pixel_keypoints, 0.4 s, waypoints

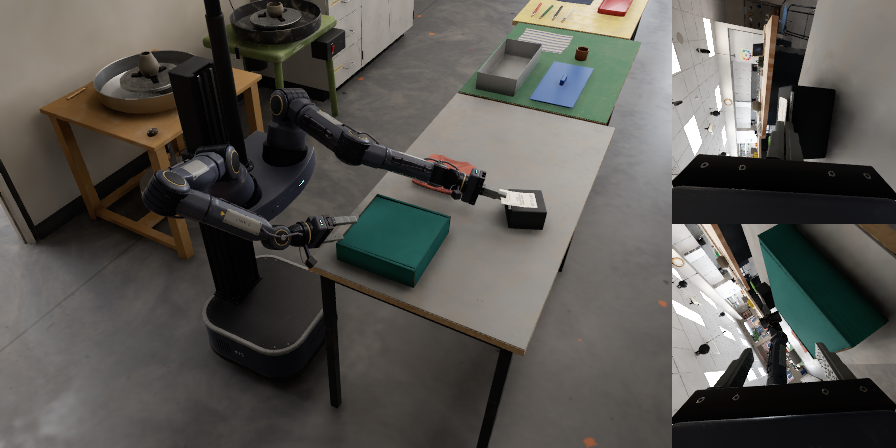R 28 13 1632, 85 -10 51, -40 51 76, 85. L 542 -91 1832, 94 32 -14, -15 74 66, 0. Base. Camera 1221, -4 -76 -65

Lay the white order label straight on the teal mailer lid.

R473512500 L635414475664445486669435483 B500500500
